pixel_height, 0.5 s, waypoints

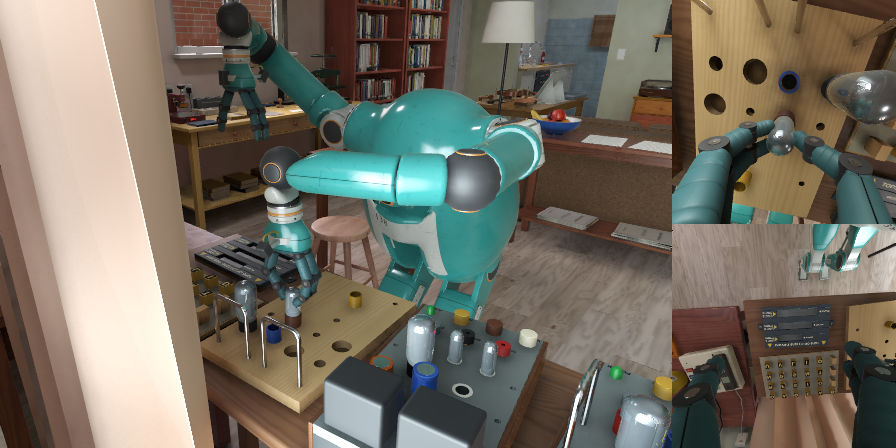R -218 199 1118, 0 100 0, 75 0 -66, 126, tips 0 -75 146, 12 74 147, -12 74 147. L -77 436 773, 5 100 -2, -88 5 48, 18, tips 0 17 144, 12 -18 146, -12 -18 147. Base. Camera 520, 0 36 93, 100 -1 0

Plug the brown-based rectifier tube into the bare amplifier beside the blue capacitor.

R240128321 L297273133500499500485t500469483i500525488m500526488
